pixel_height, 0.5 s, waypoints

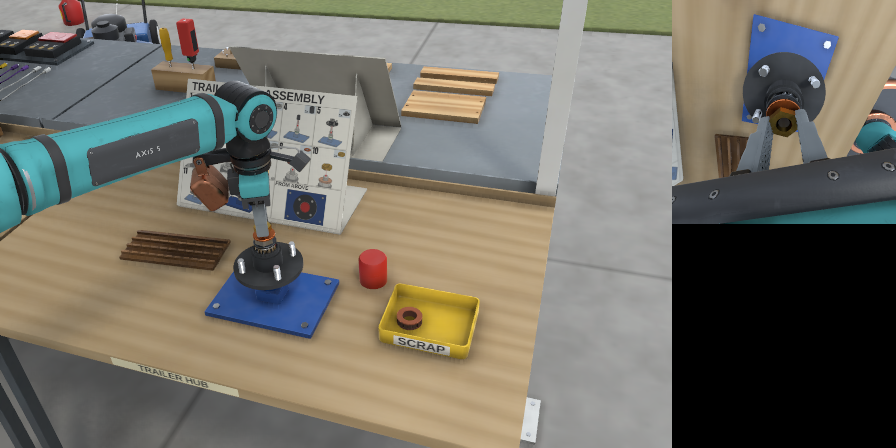R -174 679 945, 0 100 0, 11 0 -99, 27. Base. Camera 863, -3 59 81, 100 6 0

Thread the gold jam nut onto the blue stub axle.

R261224182500647500473
